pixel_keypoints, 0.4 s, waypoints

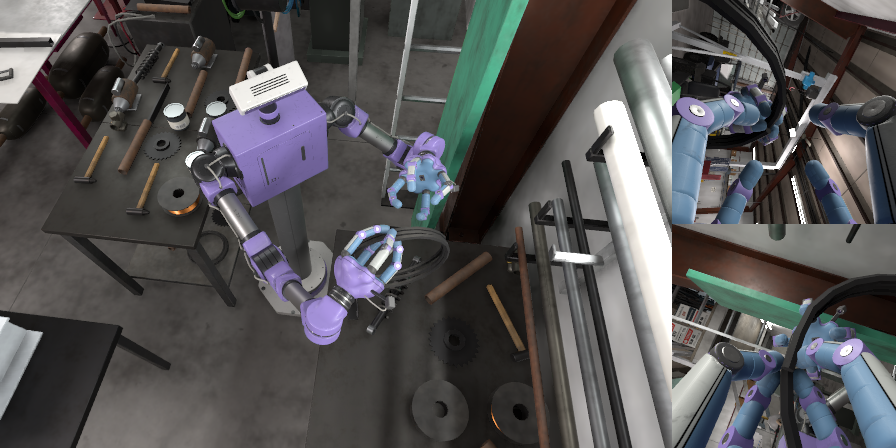R 132 27 1008, 61 -76 23, -27 7 96, 12, tips 0 -14 176, 23 4 176, 3 19 178, -14 -2 177. L 217 -62 1087, -29 67 -69, 89 -7 -44, 77, tips 0 49 179, 48 0 179, 0 -48 179, -48 0 179. Camera 2390, -1 -51 -86

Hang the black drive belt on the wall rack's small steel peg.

R523570500553513505550514493t500516490i476481485m492470480r525517482 L587435484597473484564477481t500494499i496500500m500504500r504500500
